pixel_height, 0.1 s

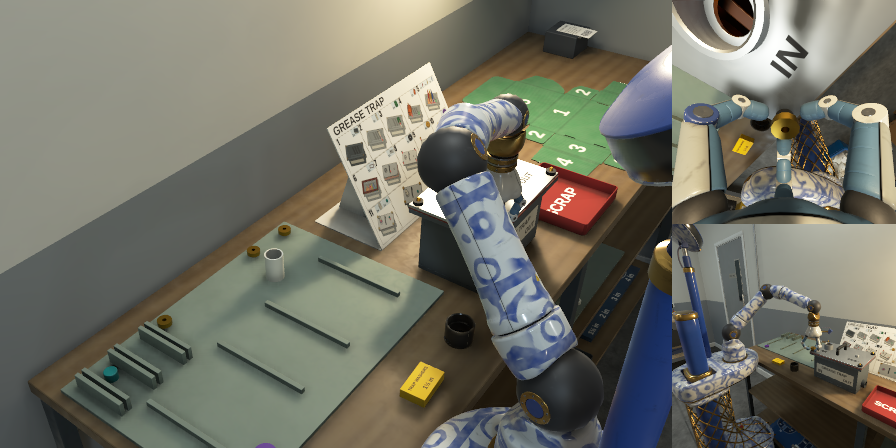R 295 883 1195, 0 100 0, 86 0 -51, 38, tips 0 -27 132, 24 14 132, -23 13 132. Base. Camera 1057, 0 59 81, 100 1 0

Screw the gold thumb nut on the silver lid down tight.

R491229175500447500501t500500499i501501500m500499500 B500500500
